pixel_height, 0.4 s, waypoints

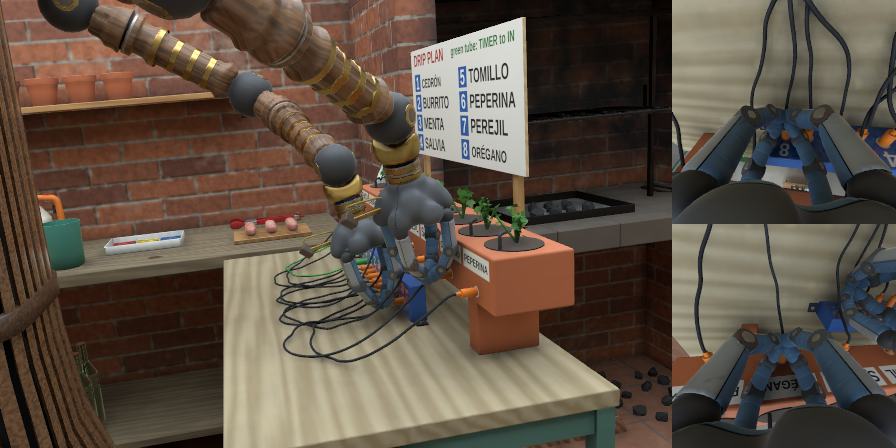R 135 305 1009, 19 96 19, 50 -26 83, 0, tips 0 -12 177, 10 -3 176, 2 7 175, -9 -3 176. L 59 393 1140, 25 96 -10, -75 26 60, 3, tips 0 13 179, 9 2 176, 3 -9 176, -8 4 176. Base. Camera 434, -2 20 98, 100 9 0

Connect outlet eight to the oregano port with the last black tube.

R430272128500500498500t500526482i466503473m499469474r533503474 L387297041500499498497t500472480i466498472m498533473r533496472 B500500500
